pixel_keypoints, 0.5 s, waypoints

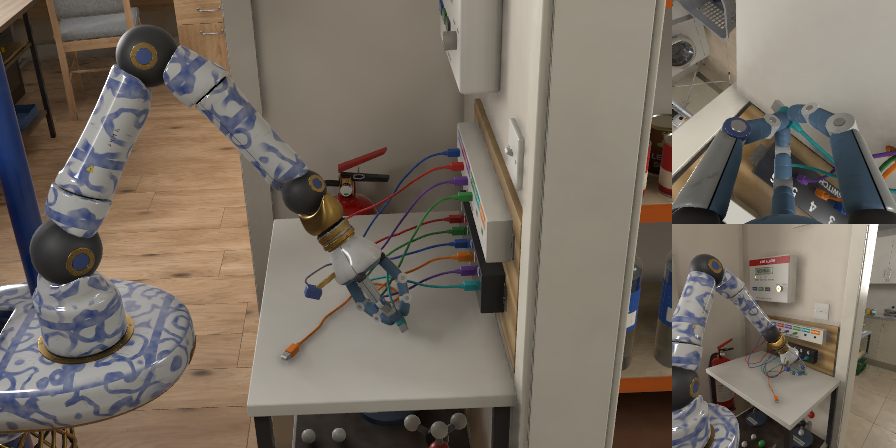R 97 149 1453, 59 80 9, 12 -21 97, 4, tips 0 -3 144, 13 6 146, -12 5 146. Base. Camera 1763, -6 -88 -48

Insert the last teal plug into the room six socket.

R513483479559568488555567485t500503499i488498495m513498494
